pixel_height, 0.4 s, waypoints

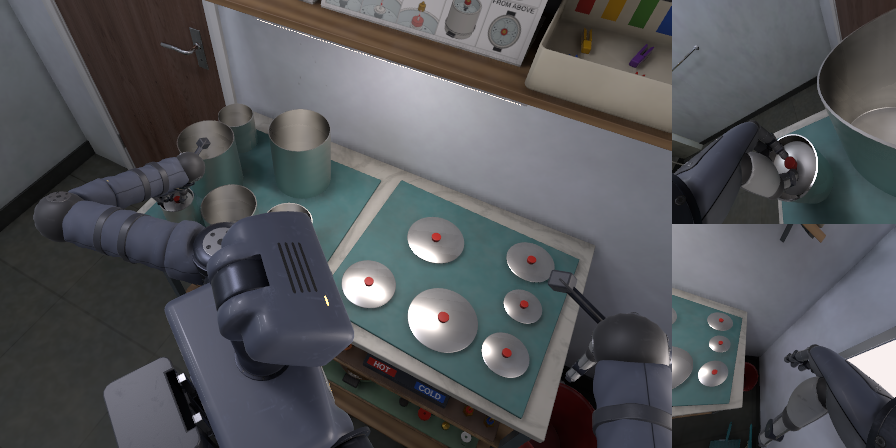R 403 677 259, 0 100 0, 86 0 51, 96, tips 15 -12 123, 21 106 124, 4 106 125, -13 107 122, -28 104 102. L -438 1008 828, 0 100 6, 95 2 -30, 9, tips 19 -31 124, 15 -65 125, 7 -46 63, -10 -43 56, -22 -42 51. Base. Camera 1113, 1 80 59, 100 -1 0

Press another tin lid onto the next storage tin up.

R600354436 L173192132500500500502t497504500i499498500m500503507r500501506l500502505 B500500500
